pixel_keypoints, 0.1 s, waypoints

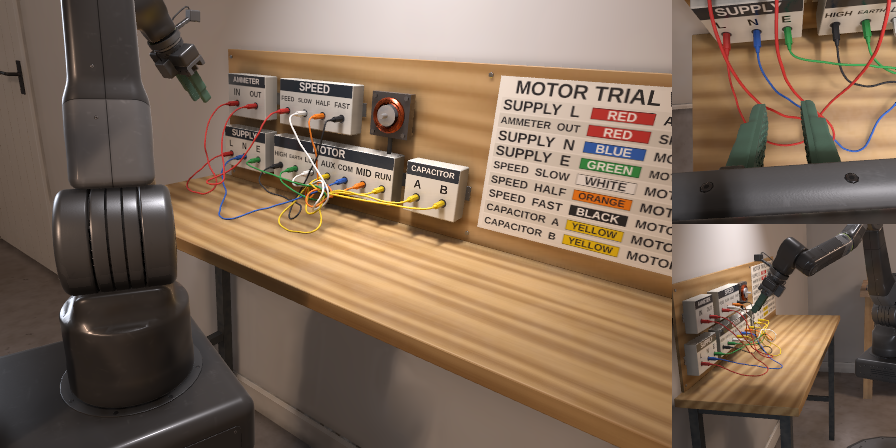R -312 -295 1084, 31 62 72, 80 24 -55, 26. Base. Camera 1187, 5 -94 -34

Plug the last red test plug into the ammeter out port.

R310238457336309460348311459 B500501500
